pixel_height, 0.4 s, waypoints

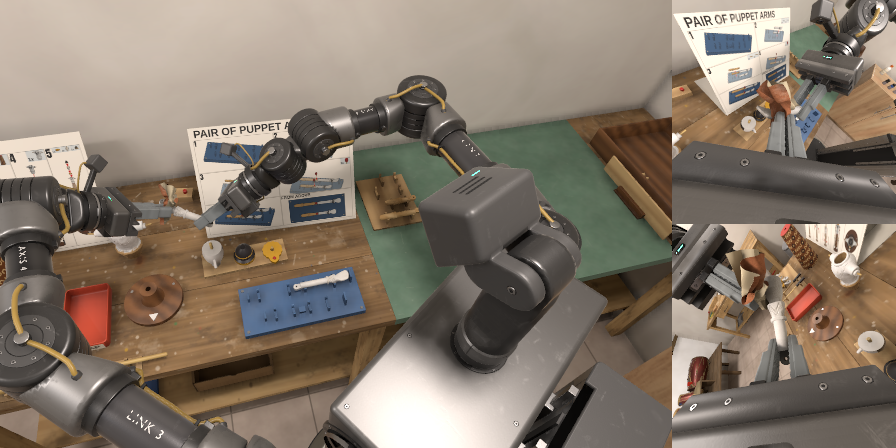R -236 753 568, -79 51 -35, -1 55 84, 14. L -302 711 559, 67 56 49, 68 -21 -70, 2. Base. Camera 1047, 4 80 60, 100 -5 0

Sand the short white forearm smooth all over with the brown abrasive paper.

R202220294500500500486 L165210334499500500498 B500500500
